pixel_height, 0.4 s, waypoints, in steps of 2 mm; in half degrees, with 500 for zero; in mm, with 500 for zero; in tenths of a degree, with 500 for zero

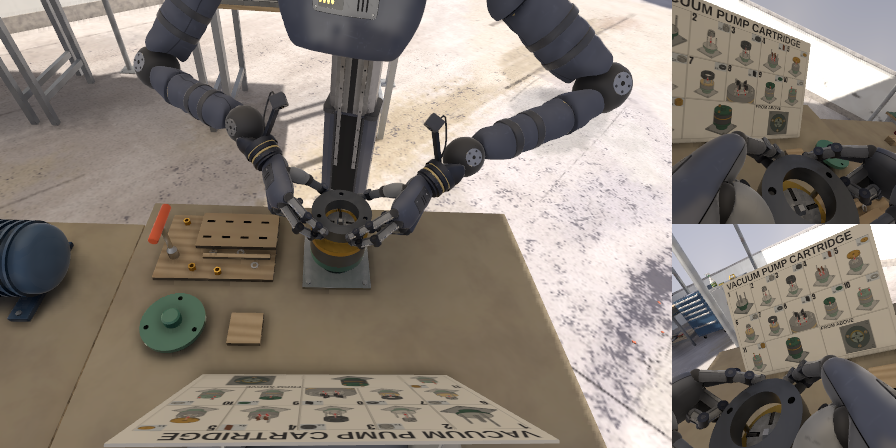R 11 494 469, 85 51 -13, -15 1 -99, 90, tips 12 -6 124, 22 101 124, 5 98 125, -10 43 56, -22 41 51. L 71 494 460, -85 51 13, 15 0 99, 95, tips 10 7 123, 21 -104 124, 4 -101 126, -10 -43 56, -22 -42 51. Base. Camera 1490, 5 75 66, 100 -6 0

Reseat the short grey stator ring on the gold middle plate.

R328207502499500499485t510550496i500473502m502479499r500499500l501499501 L356213500500500501501t502500500i501499500m500496500r500500500l501501501 B500500500
